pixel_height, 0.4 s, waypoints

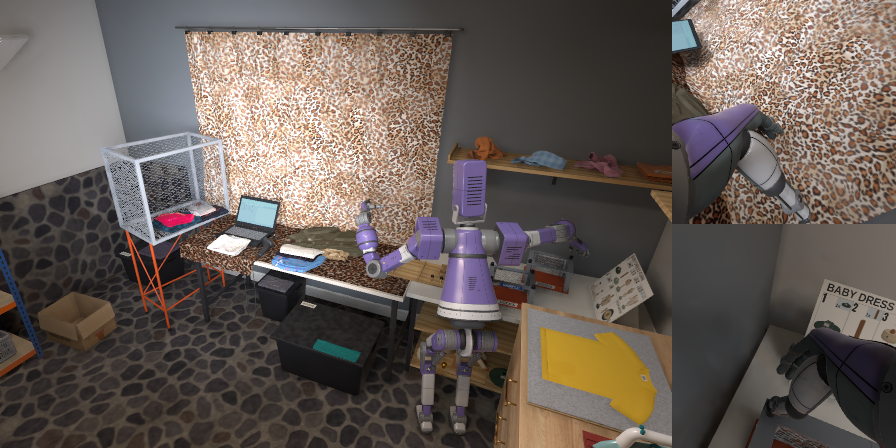R 1417 1166 2029, 16 95 28, 88 0 -48, 32, tips 15 23 124, 23 70 125, 6 71 125, -10 40 66. L 241 918 2192, 77 2 64, 64 0 -77, 96, tips 15 12 123, 21 -106 124, 4 -106 125, -13 -107 122. Base. Camera 1340, 0 43 90, 100 -1 0

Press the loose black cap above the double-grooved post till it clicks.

R576254171500500500499t500500500i500500500m501500500r500500500 L375202423500500500500m500500500 B500500500
